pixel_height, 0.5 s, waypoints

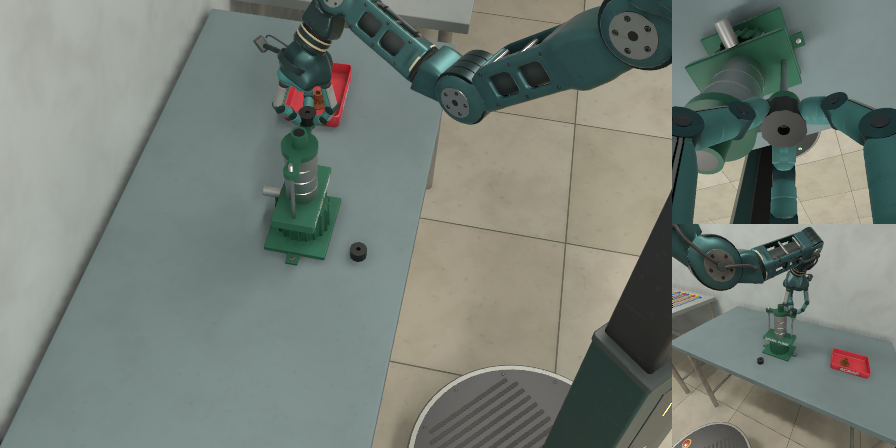R -52 1112 1102, 0 100 0, 89 0 46, 24, tips 0 -20 151, 18 10 151, -18 10 151. Base. Camera 1363, 0 79 61, 100 0 0

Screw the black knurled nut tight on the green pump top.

R306112252501581500501t500499500i501500500m499500500 B500500500
